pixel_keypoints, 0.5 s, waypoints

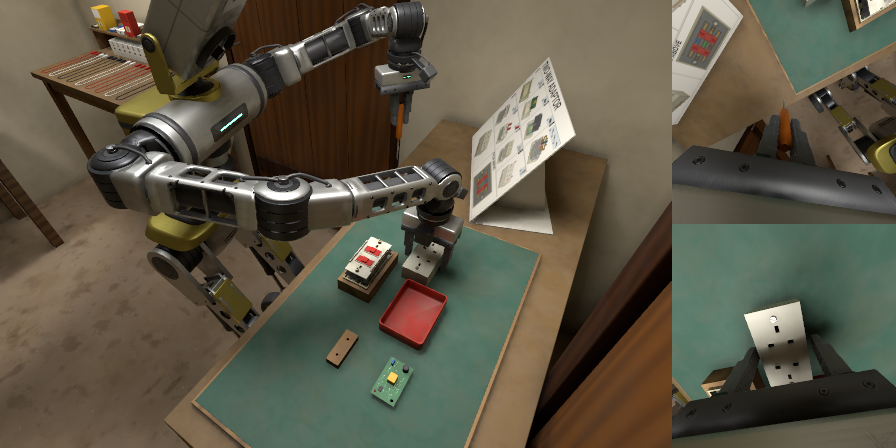R 196 71 829, 5 73 69, 82 36 -44, 72. L 148 -245 886, 5 73 69, -97 20 -14, 15. Base. Camera 668, -5 -73 -68

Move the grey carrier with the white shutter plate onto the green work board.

R597469473 L566264500558342501566340499 B500500500
